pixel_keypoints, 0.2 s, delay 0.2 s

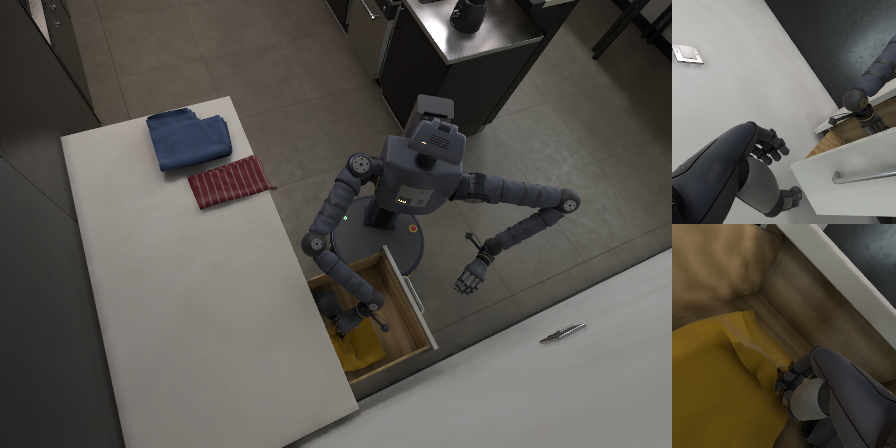R 42 427 1607, -13 42 90, -82 46 -33, 0, tips 16 49 121, 20 56 125, 5 51 123, -12 49 121, -28 51 109. L 476 241 1554, -61 74 26, 25 -13 96, 45, tips 15 -17 124, 21 -77 125, 4 -77 125, -13 -77 122, -27 -79 109. Base. Camera 2252, 11 -41 -90

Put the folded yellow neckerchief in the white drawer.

R512647496508654495504658495t505529481i499476488m500493496r500500500l500500500 L641557500619586503620594496t500500500i500500500m500501500r500501500l500501500 B500500500
